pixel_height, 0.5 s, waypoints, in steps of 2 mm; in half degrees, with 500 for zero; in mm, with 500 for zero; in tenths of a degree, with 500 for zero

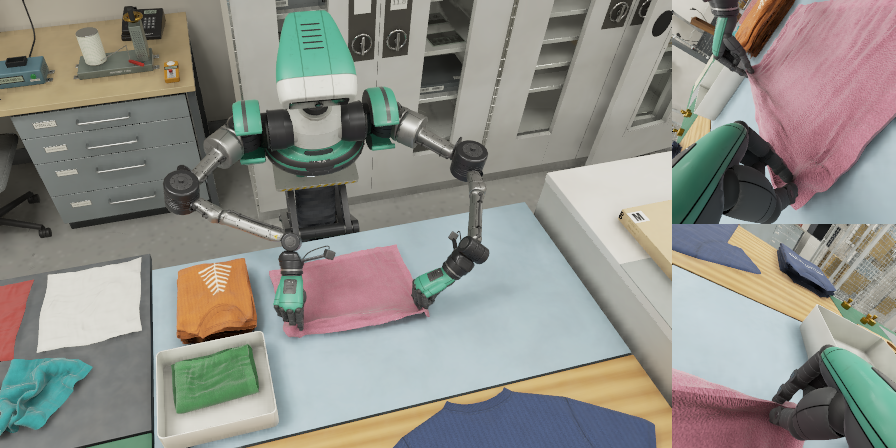R -105 1239 844, 9 98 -20, -12 -19 -97, 0, tips 15 40 125, 19 56 127, 6 45 63, -10 43 56, -22 42 51. L 233 1240 904, -4 98 -20, 99 6 11, 0, tips 16 -41 123, 16 -57 125, 7 -45 63, -10 -43 56, -22 -42 51. Base. Camera 2077, 0 71 70, 100 1 0

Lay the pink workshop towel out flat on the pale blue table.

R299327413500500500500t502520492i501480492m500500500r500500500l501499501 L423308412500500500500t501488495i502514495m500500500r500500500l501500500 B500500500
